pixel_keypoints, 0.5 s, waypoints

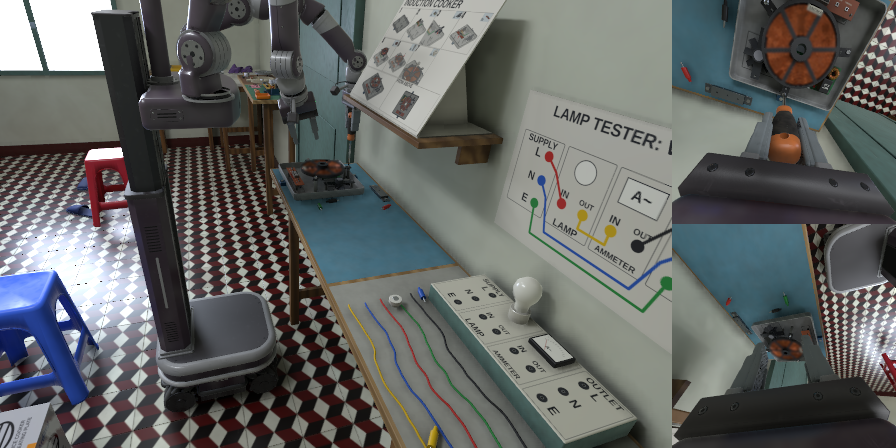R -86 -249 1126, 14 60 79, -97 24 0, 48. L 58 -358 1456, -5 87 49, -45 -46 77, 33. Base. Camera 603, 5 -87 -49

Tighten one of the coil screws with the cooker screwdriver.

R459314500480363500457372500 L517303500518352496511355504 B500500500
